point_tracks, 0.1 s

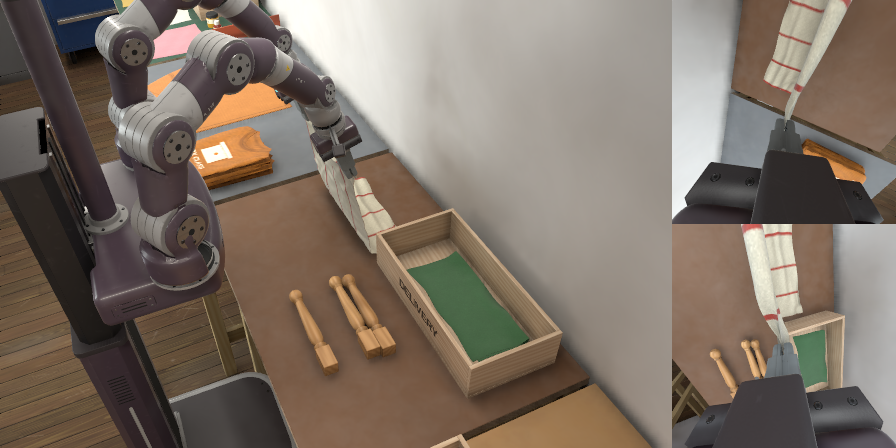R 30 -121 1420, 31 64 70, 87 -48 5, 3. L -73 -282 1618, 31 64 70, -81 57 -17, 3. Base. Camera 1923, -6 -75 -66
0: (331.4, 129.5, 1.336)
1: (343.9, 171.6, 1.420)
2: (352.8, 166.7, 1.421)
10: (289.8, 75.0, 1.534)
11: (303.0, 115.2, 1.616)
12: (310.1, 110.5, 1.620)
base: (0.000, 0.000, 0.000)

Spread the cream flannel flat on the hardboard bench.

0: (321.8, 144.9, 1.351)
1: (330.1, 187.6, 1.433)
2: (338.4, 183.9, 1.436)
10: (282.2, 88.6, 1.549)
11: (291.5, 129.3, 1.629)
12: (298.1, 125.7, 1.634)
